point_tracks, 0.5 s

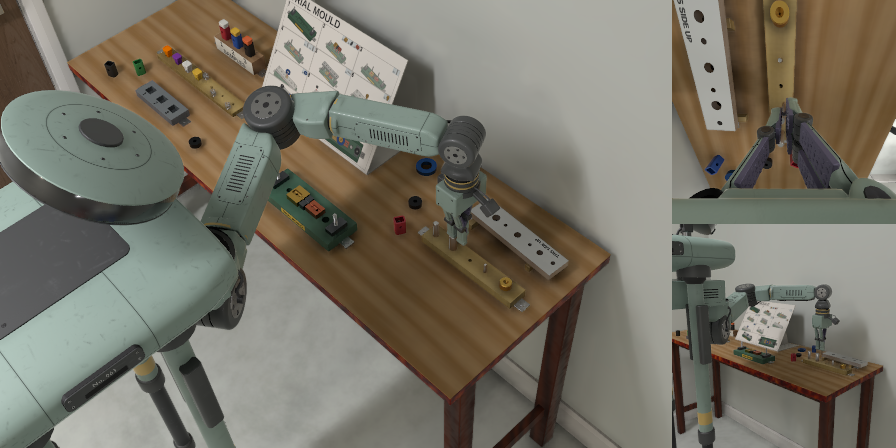R 243 14 1715, 10 64 76, -75 55 -37, 4. Base. Camera 1437, -9 -64 -76
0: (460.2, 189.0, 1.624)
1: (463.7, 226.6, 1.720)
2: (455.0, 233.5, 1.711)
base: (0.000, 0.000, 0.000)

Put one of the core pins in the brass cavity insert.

0: (400.2, 165.1, 1.662)
1: (405.9, 203.9, 1.757)
2: (398.7, 209.3, 1.750)
